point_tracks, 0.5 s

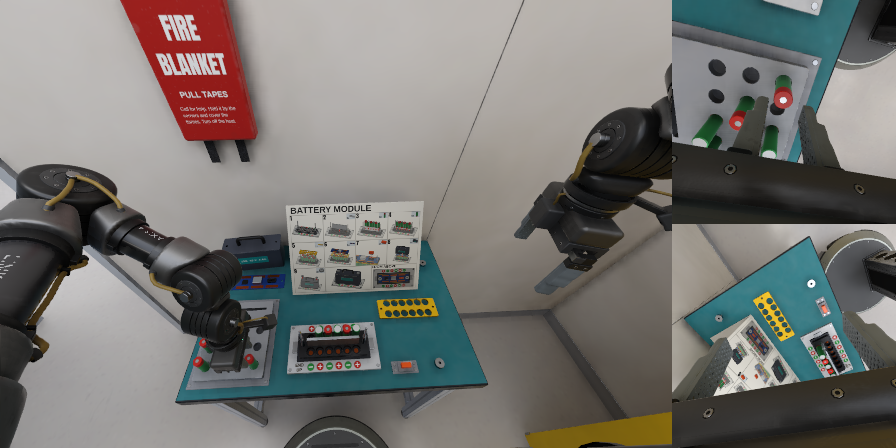R 344 58 413, 0 71 70, -25 68 -69, 110. L -217 312 566, 0 71 71, 5 70 -71, 32. Base. Head -2 45. Camera 708, 0 -71 -70
0: (583.5, 203.4, 0.329)
1: (521.4, 230.2, 0.458)
2: (546.2, 288.9, 0.368)
10: (227.8, 334.5, 0.482)
11: (241.4, 365.7, 0.548)
12: (246.3, 342.1, 0.584)
base: (0.000, 0.000, 0.000)
head: (-0.030, 0.781)

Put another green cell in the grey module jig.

0: (583.1, 203.3, 0.329)
1: (521.2, 230.1, 0.458)
2: (545.9, 288.8, 0.369)
10: (233.0, 339.9, 0.505)
11: (245.4, 369.2, 0.571)
12: (249.8, 346.3, 0.608)
base: (0.000, 0.000, 0.001)
